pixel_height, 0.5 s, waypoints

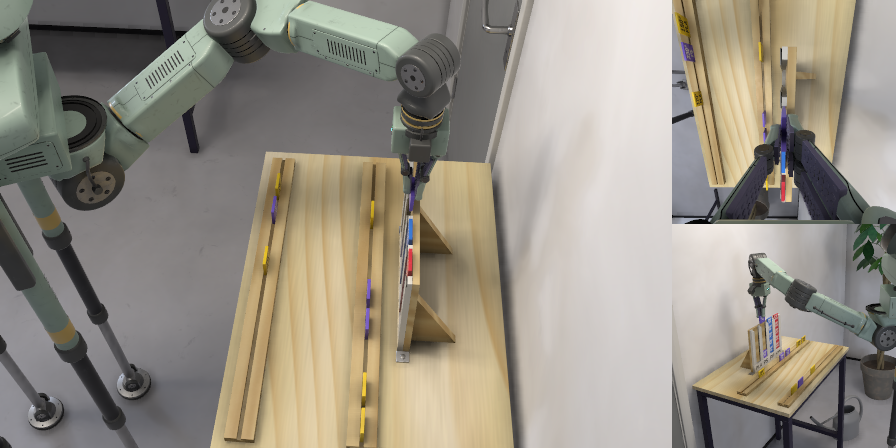R 126 886 795, 0 100 0, 100 0 -7, 5. Base. Camera 1156, 0 78 63, 100 0 0

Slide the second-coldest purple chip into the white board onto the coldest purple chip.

R412193246500500500495 B500500500
